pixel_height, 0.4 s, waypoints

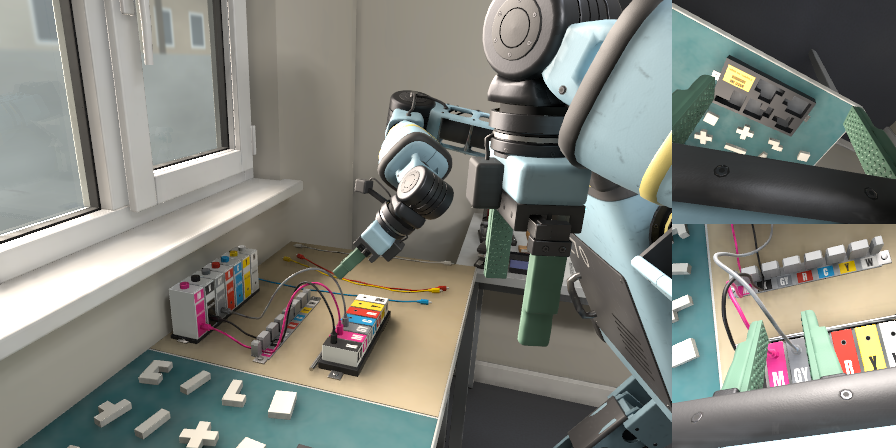R 19 360 843, -63 74 22, 33 0 94, 30. L 152 185 382, -1 100 0, -7 0 -100, 110. Base. Camera 526, 0 31 95, 100 -1 0

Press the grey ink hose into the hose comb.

R305249192483502449500 L511292341 B500500500
